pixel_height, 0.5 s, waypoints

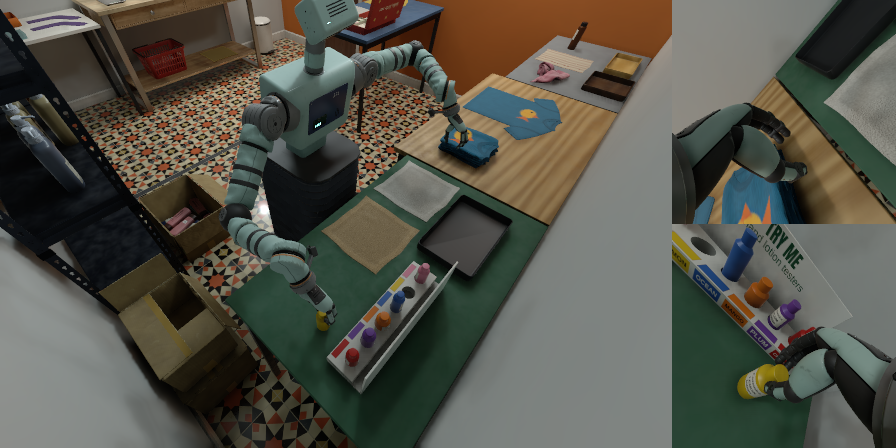R -27 767 333, 0 100 0, 73 0 -68, 24, tips 13 21 104, 18 58 105, 4 57 106. L 477 722 1032, 0 100 0, -74 0 67, 39, tips 13 -14 104, 18 -65 105, 4 -65 105. Base. Camera 848, 1 77 64, 100 -1 0

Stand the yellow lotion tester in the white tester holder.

R323312078500500500480t500504499i500491500m500495499 L452142125500500500501t500500500m500500500 B500500500
